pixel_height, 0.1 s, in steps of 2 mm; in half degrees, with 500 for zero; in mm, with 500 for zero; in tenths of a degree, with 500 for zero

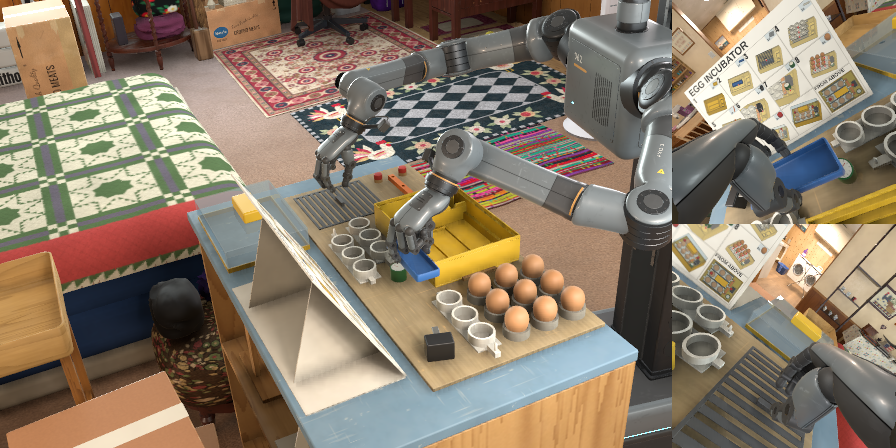R -71 856 1625, 0 100 0, -92 0 -40, 21, tips 17 28 124, 25 65 125, 6 65 124, -13 41 67. L 77 814 1234, 0 100 0, 85 0 53, 29, tips 16 -14 124, 26 -75 125, 6 -44 66, -13 -41 58. Base. Camera 1704, -4 51 86, 100 9 0

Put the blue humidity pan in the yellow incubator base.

R337183424500500500501t500500500i500500500m500500501r500500500 L424237445500500499485t503489499i499511498m500500499r500499499 B500500500
